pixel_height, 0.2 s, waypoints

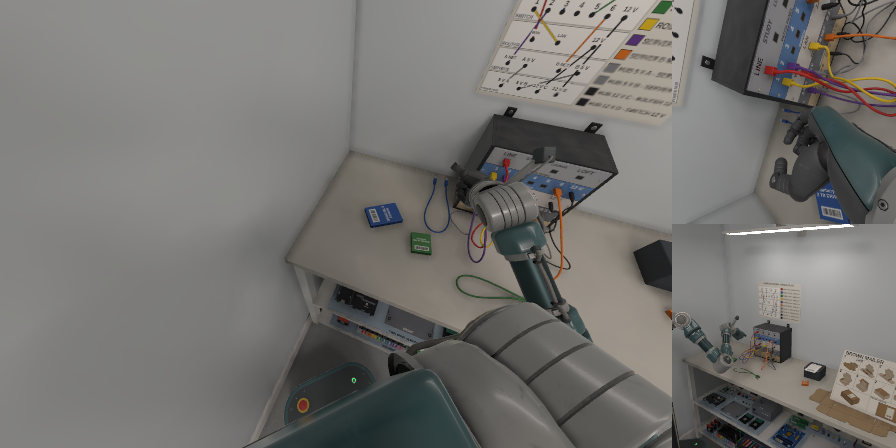R 306 410 456, -35 21 91, 76 63 15, 11, tips 18 29 106, 18 65 108, 6 44 74, -10 40 66, -22 39 60. Base. Camera 632, 0 82 58, 100 0 0

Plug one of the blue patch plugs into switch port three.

R447169192485511469500t500500500i500499500m500500499r500500500l501501499 B500500500
